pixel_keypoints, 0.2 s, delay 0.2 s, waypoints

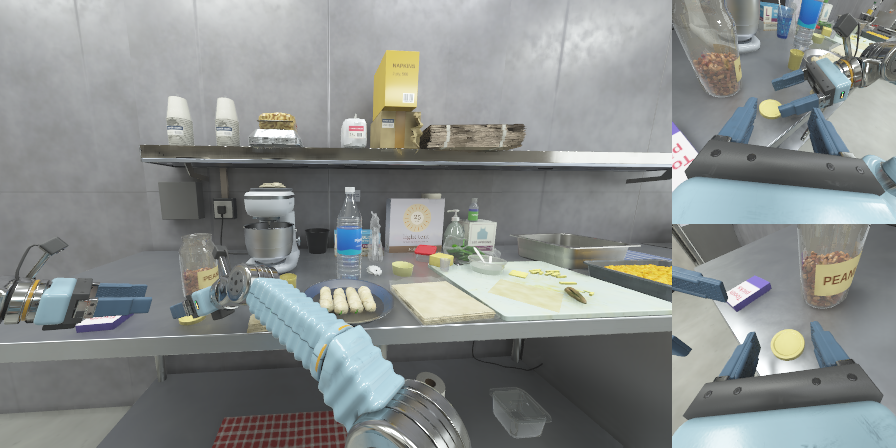R -330 187 528, -80 34 50, 48 -13 87, 72. L -395 149 454, 67 21 71, 71 10 -70, 72. Camera 1207, 0 -99 -15

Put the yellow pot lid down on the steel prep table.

R405574450348608429387584446 L211611502307621500303598501
